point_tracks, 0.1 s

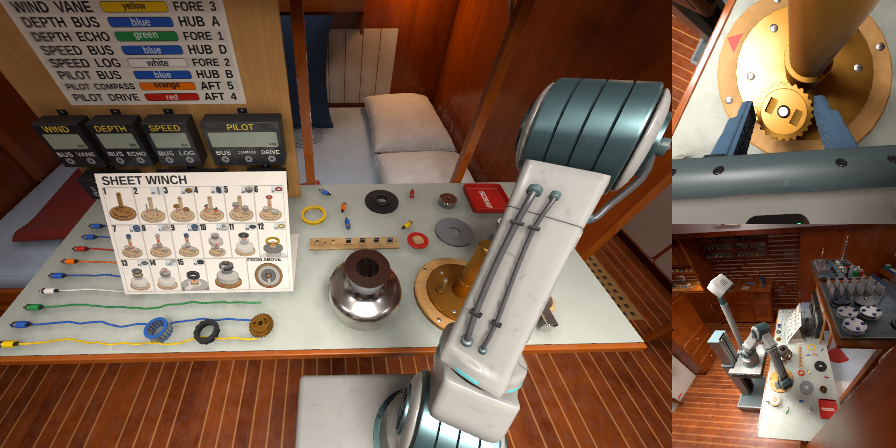R 357 129 664, -42 78 47, -52 -63 58, 55. Base. Head -1 47. Camera 647, 0 -68 -73
0: (525.2, 239.7, 0.608)
1: (501.4, 290.6, 0.642)
2: (474.7, 266.8, 0.685)
base: (0.000, 0.000, 0.000)
head: (-0.014, 0.823)

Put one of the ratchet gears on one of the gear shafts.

0: (522.5, 243.3, 0.617)
1: (497.3, 291.5, 0.654)
2: (474.6, 271.1, 0.691)
